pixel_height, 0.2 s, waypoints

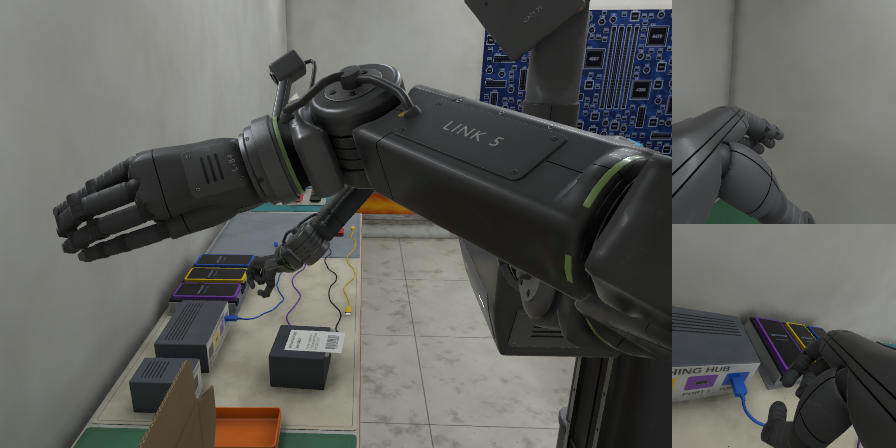R -185 567 1108, -31 95 1, -63 -21 74, 8, tips 14 25 90, 15 54 92, 5 36 62, -8 34 56, -18 33 50. L -165 140 415, -67 57 47, 67 19 72, 81, tips 13 10 103, 18 -89 104, 3 -89 105, -11 -90 102, -24 -88 86. Base. Camera 681, 0 34 94, 100 1 0

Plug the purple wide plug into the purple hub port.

R262294104500482495501t501500500i500500500m500500500r500500500l500500500 L131211541500500500500
